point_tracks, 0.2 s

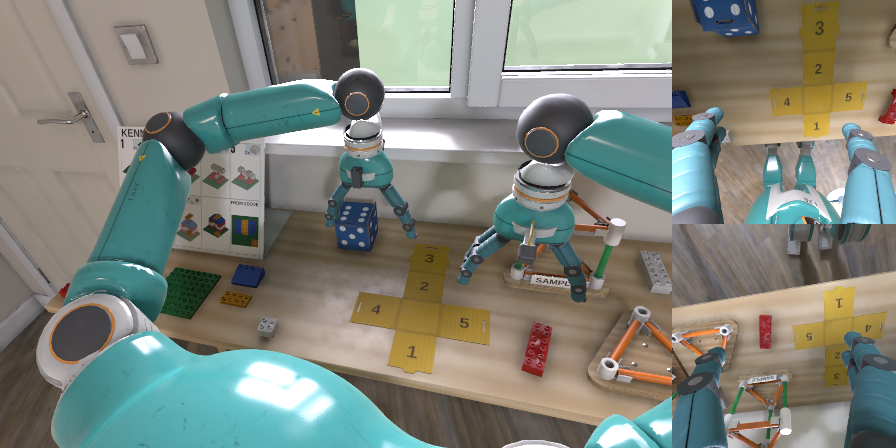R 258 80 585, 12 77 63, -92 -16 37, 126, tips 0 -75 146, 12 74 147, -12 74 147. L 60 -1 735, 12 78 61, 90 17 -39, 126, tips 0 75 145, 12 -74 147, -12 -74 147. Base. Camera 659, -12 -78 -61
0: (533.4, 213.2, 0.510)
1: (576.9, 291.5, 0.558)
2: (464.7, 269.9, 0.612)
3: (0.000, -0.075, 0.146)
4: (0.012, 0.074, 0.147)
5: (-0.012, 0.074, 0.147)
10: (364.2, 163.5, 0.661)
11: (409.4, 229.9, 0.707)
12: (331.9, 215.5, 0.764)
13: (0.000, 0.075, 0.145)
14: (0.012, -0.074, 0.147)
15: (-0.012, -0.074, 0.147)
base: (0.000, 0.000, 0.000)

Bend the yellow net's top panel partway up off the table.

0: (532.0, 212.9, 0.510)
1: (575.8, 291.1, 0.558)
2: (463.6, 269.7, 0.612)
10: (363.1, 163.4, 0.661)
11: (408.5, 229.7, 0.706)
12: (331.1, 215.5, 0.764)
base: (0.005, -0.009, -0.017)
